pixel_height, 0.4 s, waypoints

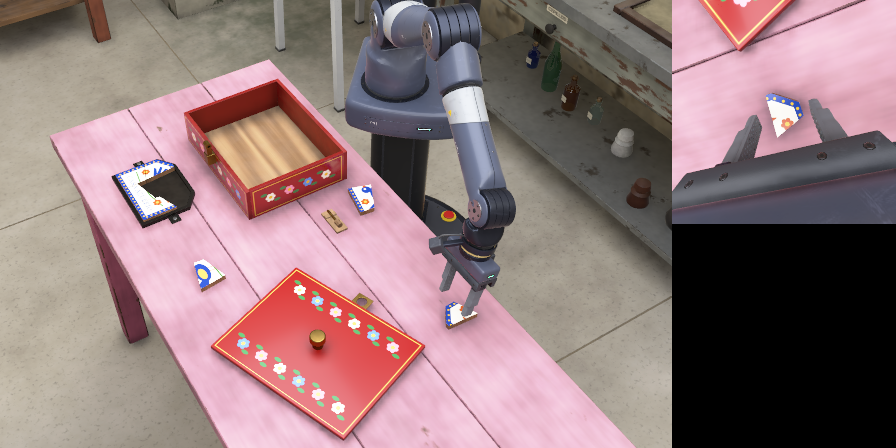R 224 1305 1064, -21 97 -13, -50 1 87, 63. Base. Camera 1363, -1 72 70, 100 1 0

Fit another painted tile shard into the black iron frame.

R454296058500500500500 B500500500
